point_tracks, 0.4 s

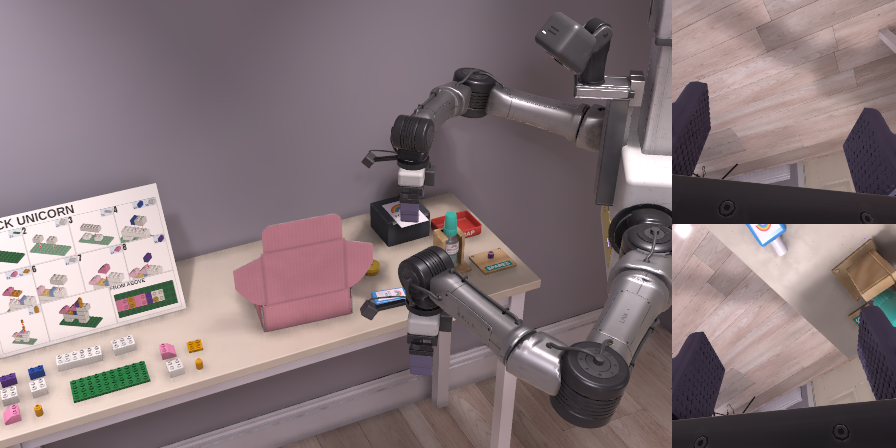R 168 -45 1929, 4 84 55, 19 -54 82, 94. L 160 227 1589, 4 84 55, 19 -54 82, 94. Base. Camera 1281, -4 -84 -55
0: (412.1, 154.9, 1.863)
1: (408.3, 216.7, 1.883)
2: (414.6, 189.5, 1.976)
10: (424.7, 295.7, 1.523)
11: (426.7, 327.8, 1.635)
12: (419.8, 369.4, 1.542)
base: (0.000, 0.000, 0.000)

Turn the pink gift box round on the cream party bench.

0: (412.4, 154.9, 1.864)
1: (408.6, 216.7, 1.883)
2: (414.9, 189.5, 1.976)
10: (424.9, 295.7, 1.523)
11: (427.0, 327.8, 1.636)
12: (420.1, 369.4, 1.542)
base: (0.007, -0.011, 0.111)
